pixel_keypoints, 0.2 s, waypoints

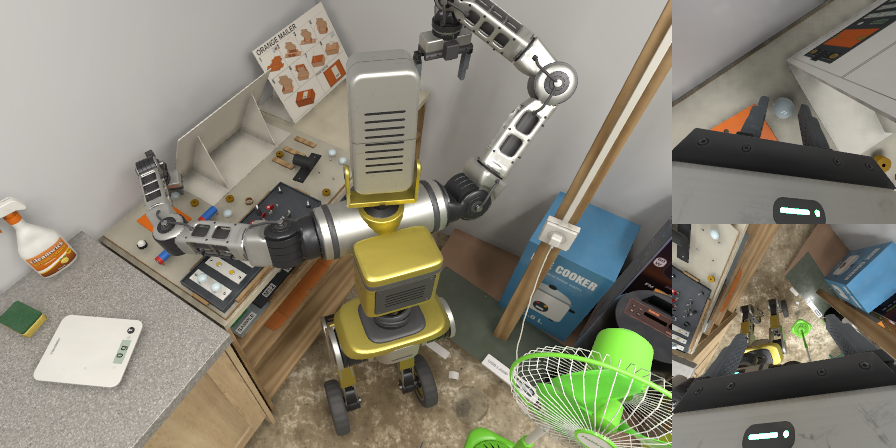R 258 -363 1099, 5 62 78, 96 -25 13, 110. L -541 -105 1460, -3 26 97, 98 -18 8, 43. Base. Camera 1088, -6 -62 -78

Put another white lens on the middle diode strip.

R608214500 L326437506348452506329457506
